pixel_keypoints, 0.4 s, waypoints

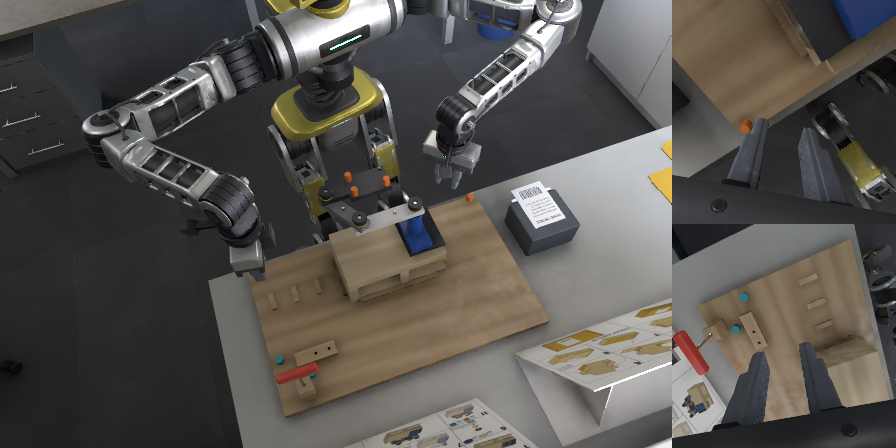R -138 76 928, 10 53 84, -15 -83 54, 28. L 252 -100 1167, 10 53 84, -87 -37 33, 28. Base. Camera 1109, -10 -53 -84

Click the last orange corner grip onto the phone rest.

R406510500 L640402581624445573643452575 B500500500
